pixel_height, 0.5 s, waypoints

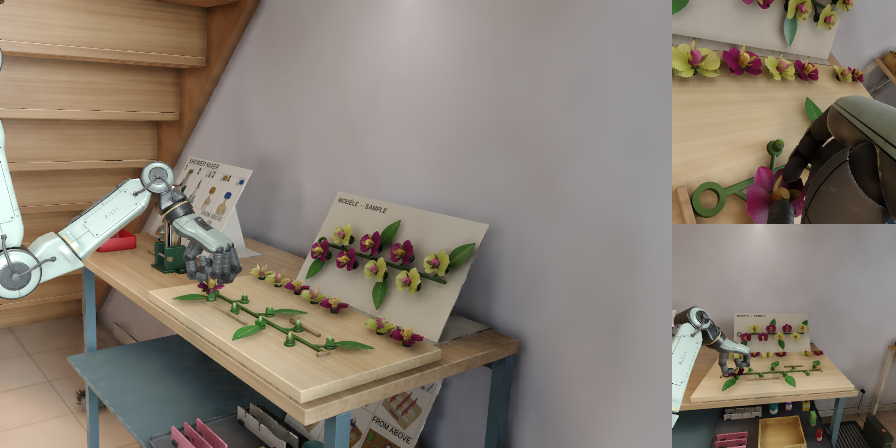R -259 420 1371, 0 100 0, 97 0 -25, 10, tips 22 35 129, 24 76 131, 8 53 86, -13 50 76. Camera 481, 1 19 98, 100 -5 0

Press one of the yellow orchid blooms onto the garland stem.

R214271088500500500501t500500500i500501500m499499503r500499503
